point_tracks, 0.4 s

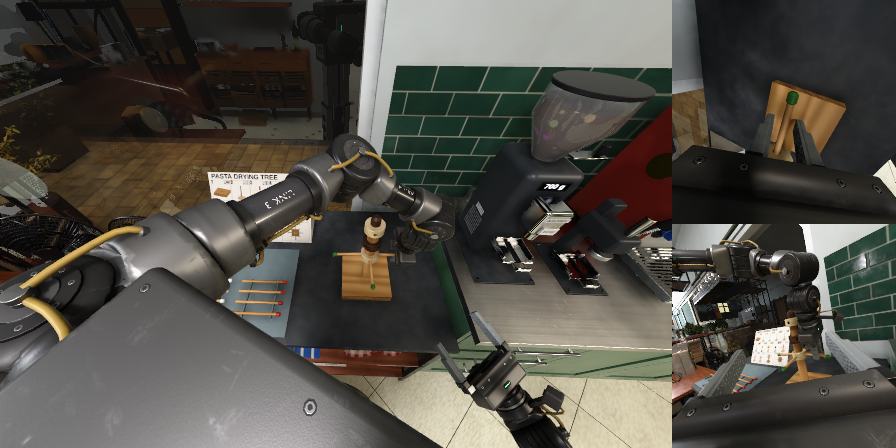R 267 234 484, -52 -78 36, 85 -40 35, 110. L 195 101 756, -8 36 93, -2 93 -37, 28. Base. Camera 1610, 0 -66 -75
0: (502.0, 389.4, 0.441)
1: (437.8, 349.3, 0.461)
2: (477.1, 315.0, 0.507)
10: (406.0, 243.0, 0.645)
11: (393.3, 259.9, 0.748)
12: (392.2, 246.1, 0.765)
base: (0.000, 0.000, 0.000)

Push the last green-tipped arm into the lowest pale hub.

0: (502.2, 389.6, 0.441)
1: (437.9, 349.5, 0.461)
2: (477.2, 315.2, 0.507)
10: (414.2, 249.0, 0.593)
11: (399.3, 265.1, 0.698)
12: (396.8, 250.1, 0.714)
